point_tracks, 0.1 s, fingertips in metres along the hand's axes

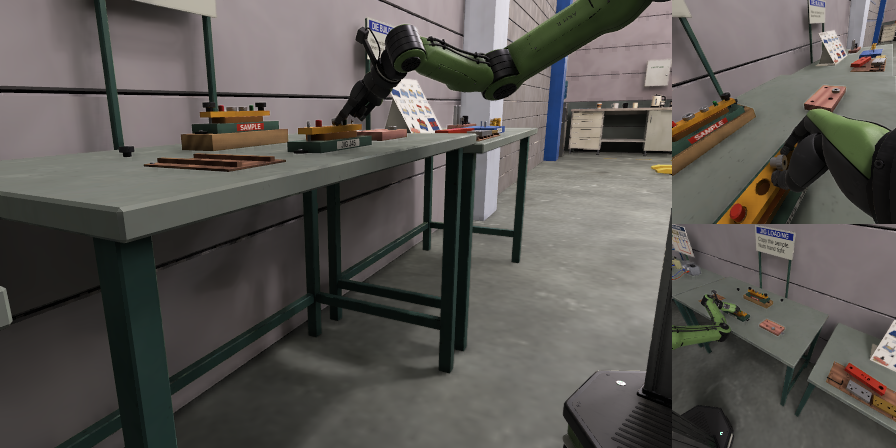R 11 -238 1044, -66 69 29, 16 -24 96, 15, tips 15 26 124, 16 67 125, 6 44 75, -10 40 66. Base. Camera 944, -2 -97 -24
0: (376.2, 76.3, 1.010)
1: (338.6, 118.1, 1.027)
2: (341.0, 117.7, 1.061)
3 thumb: (0.015, 0.026, 0.124)
4 index: (0.016, 0.067, 0.125)
5 middle: (0.006, 0.044, 0.075)
6 ring: (-0.010, 0.040, 0.066)
base: (0.000, 0.000, 0.000)

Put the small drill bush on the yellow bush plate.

0: (375.8, 76.8, 1.010)
1: (338.4, 118.6, 1.028)
2: (340.7, 118.3, 1.061)
3 thumb: (0.015, 0.028, 0.124)
4 index: (0.015, 0.066, 0.125)
